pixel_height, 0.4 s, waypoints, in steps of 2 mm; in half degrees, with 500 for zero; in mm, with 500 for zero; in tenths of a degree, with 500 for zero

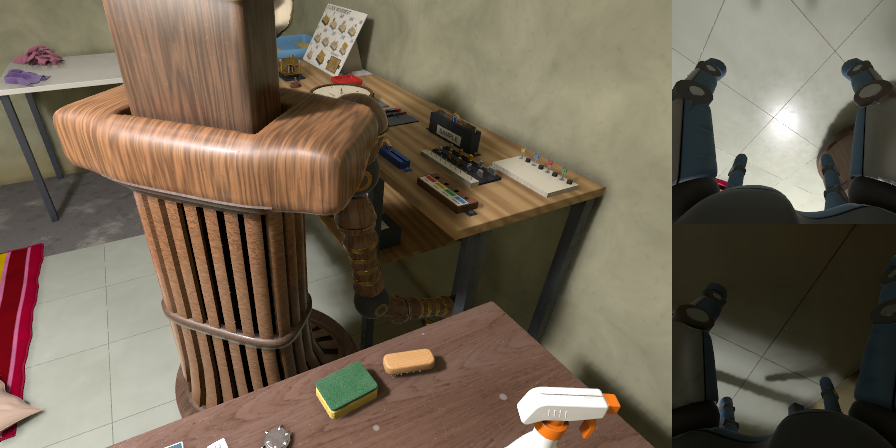R 433 1377 1135, 0 100 -1, 97 0 23, 195, tips 0 -109 180, 146 0 158, 0 107 180, -145 0 158. L -461 1075 1610, 0 100 0, 94 0 34, 195, tips 0 110 179, 110 0 179, 0 -110 179, -110 0 179. Base. Camera 1447, 0 55 84, 100 0 0

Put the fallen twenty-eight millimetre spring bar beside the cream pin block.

R444358032500490500492t500510499i500500500m500496499r500500500 L230226186 B500500500
